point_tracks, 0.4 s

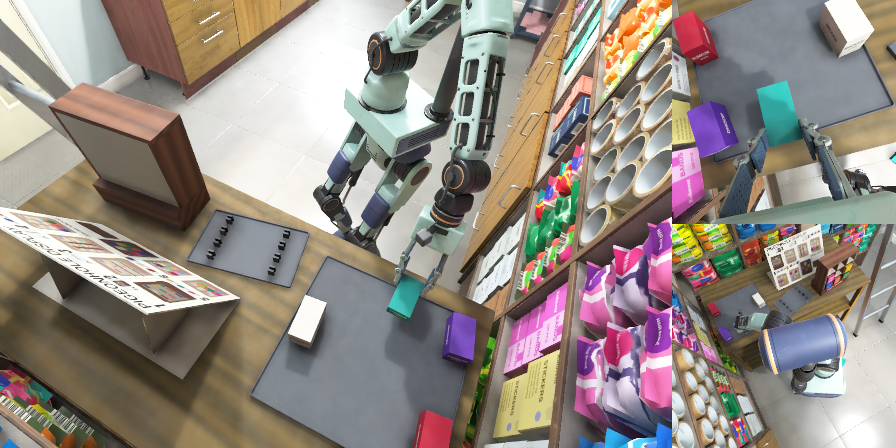R 179 134 804, -24 80 55, -88 -42 24, 52. Base. Camera 1656, 7 -57 -82
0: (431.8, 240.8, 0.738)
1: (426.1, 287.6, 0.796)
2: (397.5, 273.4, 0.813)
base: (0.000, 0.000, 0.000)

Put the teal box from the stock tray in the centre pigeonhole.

0: (391.4, 212.7, 0.747)
1: (388.8, 260.1, 0.808)
2: (361.9, 247.3, 0.823)
